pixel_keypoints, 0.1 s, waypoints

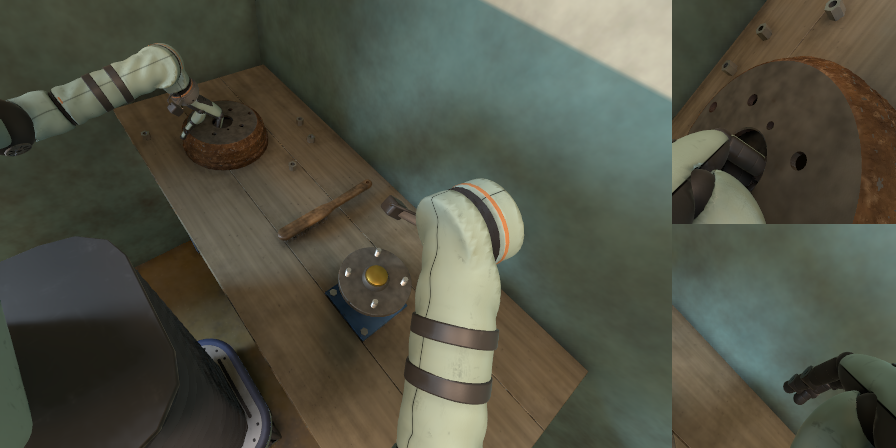R 167 51 484, -10 57 82, 78 -46 42, 81, tips 13 -10 103, 18 89 104, 3 90 105. L -324 -225 847, -29 65 71, -79 26 -56, 39, tips 10 23 96, 16 -27 83, 4 -30 84. Base. Camera 632, 10 -57 -82

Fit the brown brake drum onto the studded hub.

R651476498589577499633525499t500500500 L371290478363359486382355478t483499497i501497506m500500501 B500500500
